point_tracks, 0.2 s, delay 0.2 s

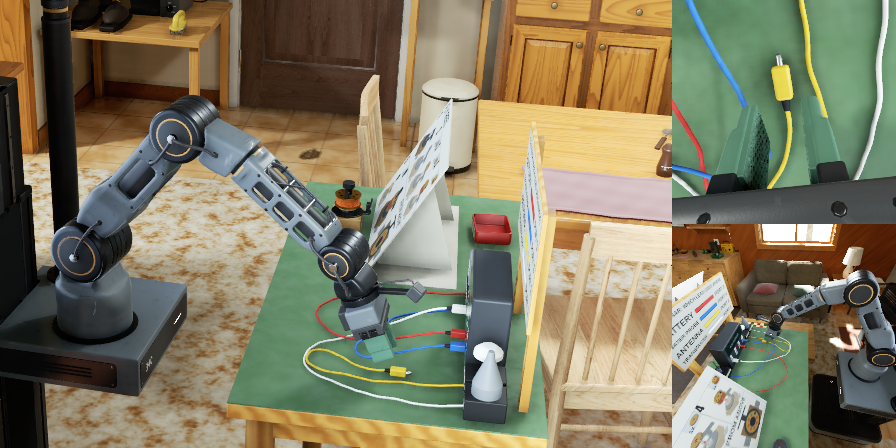R 82 215 1941, 37 87 33, -15 41 -90, 27. Base. Camera 1056, 5 -91 -42
0: (357.6, 288.2, 1.901)
1: (384.1, 340.2, 1.962)
2: (381.1, 353.9, 1.920)
base: (0.000, 0.000, 0.000)

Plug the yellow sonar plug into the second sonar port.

0: (360.9, 292.9, 1.902)
1: (387.0, 345.9, 1.960)
2: (384.4, 357.6, 1.924)
